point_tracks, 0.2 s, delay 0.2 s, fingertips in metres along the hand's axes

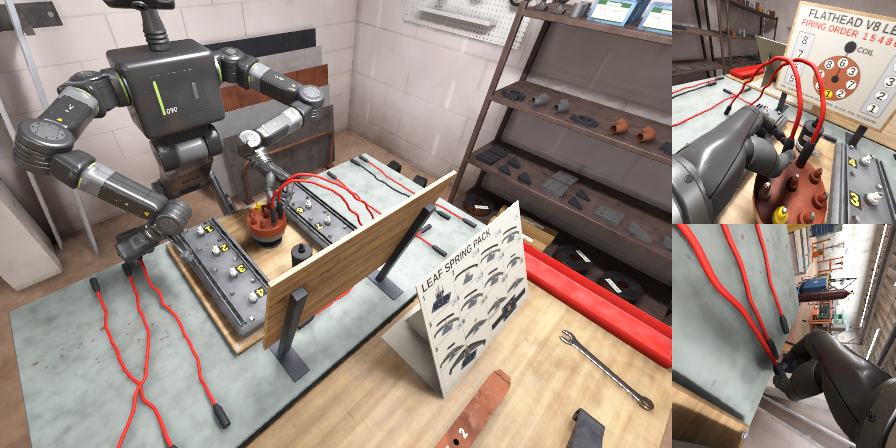R -571 88 920, -48 23 85, -72 45 -53, 3, tips 16 34 124, 16 58 125, 6 46 63, -10 43 56, -22 42 51. L -163 -52 927, 0 99 -14, -99 2 10, 2, tips 18 -35 123, 16 -59 125, 7 -45 63, -10 -43 56, -22 -42 51. Base. Camera 764, 5 -73 -68
0: (134.5, 246.6, 0.819)
1: (140.8, 251.6, 0.926)
2: (132.4, 255.6, 0.914)
3 thumb: (0.016, 0.034, 0.124)
4 index: (0.016, 0.058, 0.125)
5 middle: (0.006, 0.046, 0.063)
6 ring: (-0.010, 0.043, 0.056)
7 little: (-0.022, 0.042, 0.051)
10: (279.7, 165.1, 0.944)
11: (275.1, 205.1, 0.928)
12: (282.5, 204.9, 0.926)
13 thumb: (0.018, -0.035, 0.123)
14 index: (0.016, -0.059, 0.125)
15 middle: (0.007, -0.045, 0.063)
16 ring: (-0.010, -0.043, 0.056)
17 little: (-0.022, -0.042, 0.051)
base: (0.000, 0.000, 0.000)

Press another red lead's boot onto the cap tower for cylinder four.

0: (128.5, 238.6, 0.801)
1: (139.1, 244.1, 0.912)
2: (132.0, 247.9, 0.903)
3 thumb: (0.021, 0.069, 0.107)
4 index: (0.023, 0.025, 0.107)
5 middle: (0.006, 0.046, 0.062)
10: (279.6, 165.3, 0.945)
11: (275.3, 205.2, 0.929)
12: (282.0, 205.1, 0.927)
14 index: (0.016, -0.060, 0.125)
16 ring: (-0.011, -0.042, 0.056)
17 little: (-0.021, -0.041, 0.052)
